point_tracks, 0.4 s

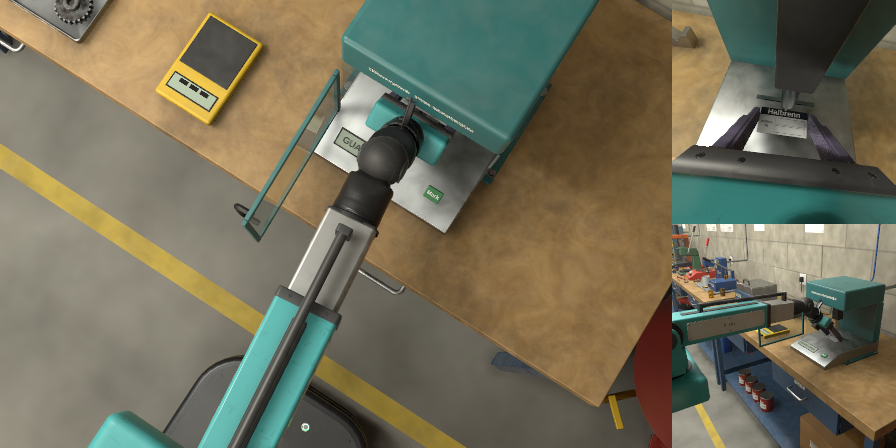R 169 -214 1407, 38 -46 80, 84 53 -10, 89. Camera 1441, -1 -15 -99
0: (412.4, 123.5, 1.310)
1: (406.5, 82.2, 1.412)
2: (460.6, 114.7, 1.402)

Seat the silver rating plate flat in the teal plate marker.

0: (416.7, 117.2, 1.315)
1: (413.1, 77.8, 1.416)
2: (462.1, 107.2, 1.407)
